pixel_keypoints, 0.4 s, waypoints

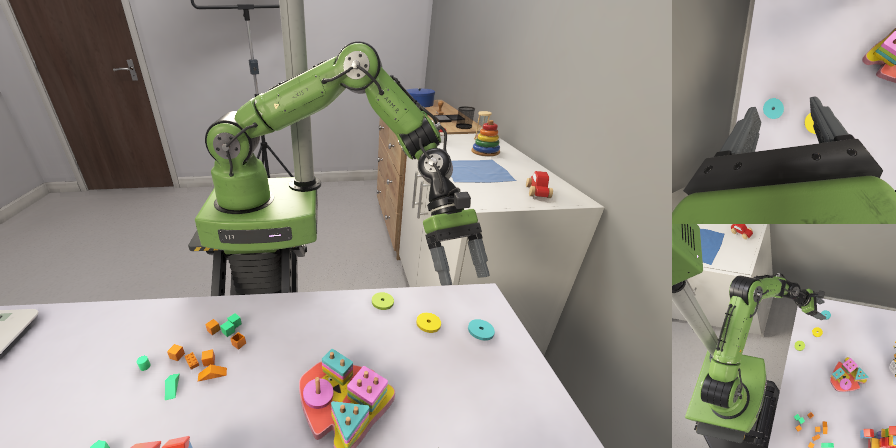R 248 99 679, 20 97 -16, -96 16 -21, 70. Camera 559, -3 -86 -51

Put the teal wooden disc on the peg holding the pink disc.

R627532529663612522624626522
